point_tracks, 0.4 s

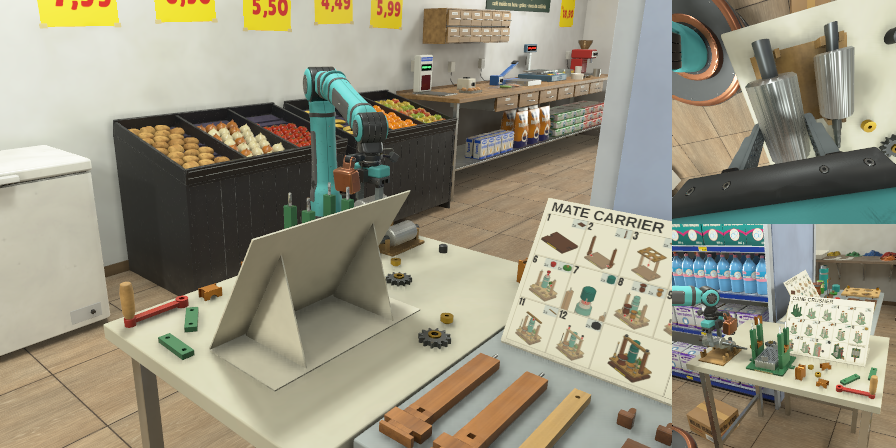R 95 -52 1665, 0 95 31, 73 21 -65, 55. Base. Camera 1401, 0 -95 -31
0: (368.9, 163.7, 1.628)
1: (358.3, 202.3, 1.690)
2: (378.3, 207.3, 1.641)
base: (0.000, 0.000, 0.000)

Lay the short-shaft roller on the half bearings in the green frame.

0: (359.4, 131.5, 1.550)
1: (350.1, 173.5, 1.609)
2: (368.0, 177.2, 1.566)
